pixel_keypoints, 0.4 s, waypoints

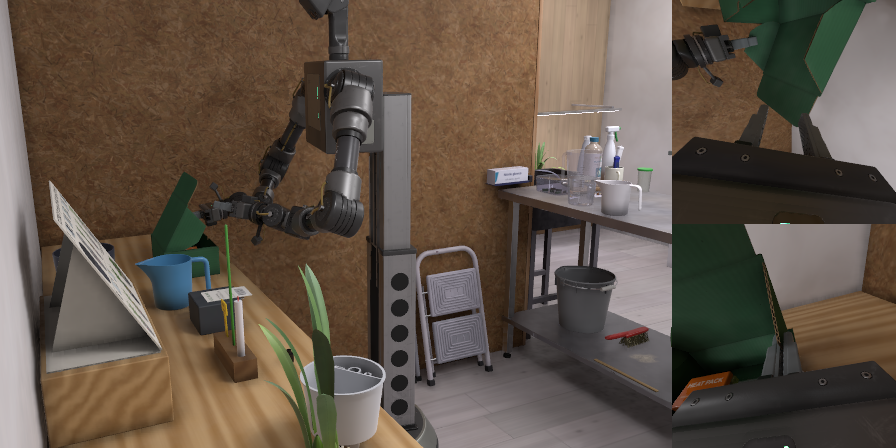R -525 -18 2210, -91 23 -34, -39 -20 90, 2. L -344 -56 1980, -85 -18 49, -49 -5 -87, 43. Base. Camera 624, -2 -97 -23

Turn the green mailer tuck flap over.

R380479500347491502346490498 L397472468367456485384463480 B500500500
